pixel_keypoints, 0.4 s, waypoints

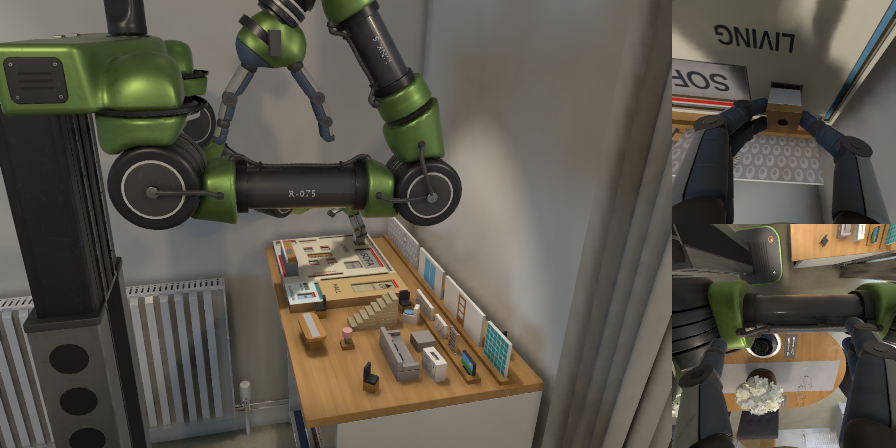R -85 -128 701, -1 93 37, 97 -8 21, 126, tips 0 -75 146, 12 74 147, -12 74 147. L 84 30 1836, 32 85 42, -24 -36 90, 29, tips 0 23 145, 12 -23 147, -12 -23 147. Base. Camera 1636, 1 -93 -37

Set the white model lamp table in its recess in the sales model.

R435224499385364499489358499 L512468501521508497524514504t500488496i500510497m500511497 B500500500
